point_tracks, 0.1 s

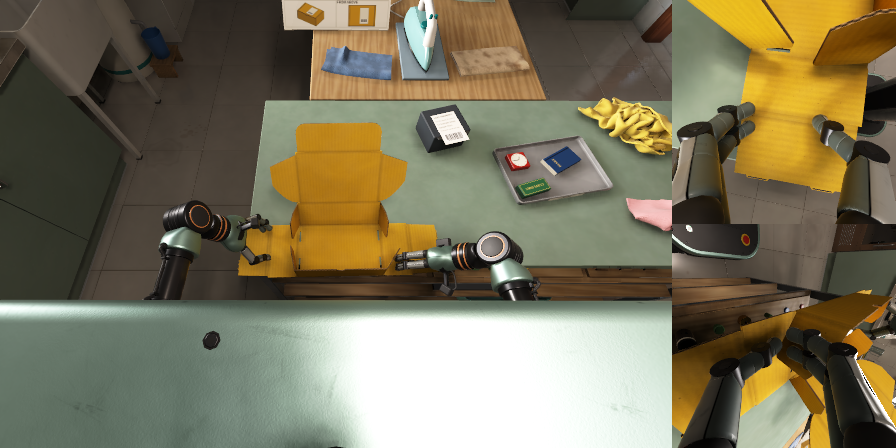R 173 103 770, -67 20 71, -74 -18 -65, 4, tips 0 -11 146, 12 10 147, -12 10 147. L -192 50 807, 47 25 85, 13 93 -34, 63, tips 0 41 145, 12 -39 147, -12 -41 147. Base. Head 0 66. Camera 1628, 0 -41 -91
0: (445.4, 257.5, 0.685)
1: (404.7, 263.2, 0.778)
2: (399.2, 262.3, 0.763)
3: (0.000, -0.011, 0.146)
4: (0.012, 0.010, 0.147)
5: (-0.012, 0.010, 0.147)
10: (230.2, 231.5, 0.705)
11: (265.0, 256.3, 0.792)
12: (263.5, 227.0, 0.821)
13: (0.000, 0.041, 0.145)
14: (0.012, -0.039, 0.147)
15: (-0.012, -0.041, 0.147)
base: (0.000, 0.000, 0.000)
head: (0.002, 1.150)

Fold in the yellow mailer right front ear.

0: (432.0, 246.8, 0.698)
1: (392.9, 257.0, 0.787)
2: (387.5, 255.5, 0.771)
3: (0.000, -0.012, 0.146)
4: (0.012, 0.011, 0.147)
5: (-0.012, 0.009, 0.146)
10: (231.9, 233.5, 0.714)
11: (265.9, 254.8, 0.805)
12: (264.8, 230.9, 0.827)
13: (0.000, 0.037, 0.146)
15: (-0.012, -0.041, 0.148)
head: (0.004, 1.150)
